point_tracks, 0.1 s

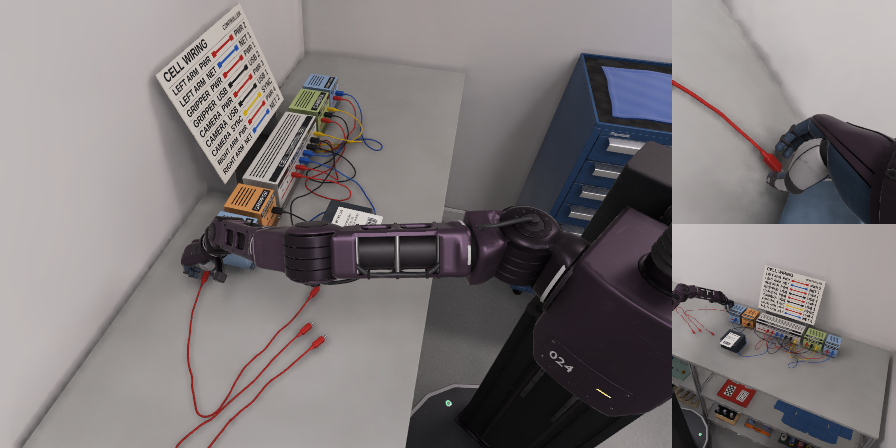R -307 114 995, 3 54 84, -99 -9 9, 26, tips 12 20 105, 20 59 105, 5 58 105, -8 34 56, -18 33 50. Base. Camera 831, 0 -68 -73
0: (187.1, 246.6, 0.894)
1: (212.9, 273.0, 0.993)
2: (193.9, 271.0, 0.997)
3: (0.012, 0.020, 0.105)
4: (0.020, 0.059, 0.105)
5: (0.005, 0.058, 0.105)
6: (-0.008, 0.034, 0.056)
7: (-0.018, 0.033, 0.050)
base: (0.000, 0.000, 0.000)

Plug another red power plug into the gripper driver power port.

0: (187.6, 248.6, 0.898)
1: (213.1, 274.8, 0.997)
2: (194.1, 272.8, 1.001)
3: (0.012, 0.019, 0.105)
7: (-0.017, 0.033, 0.050)
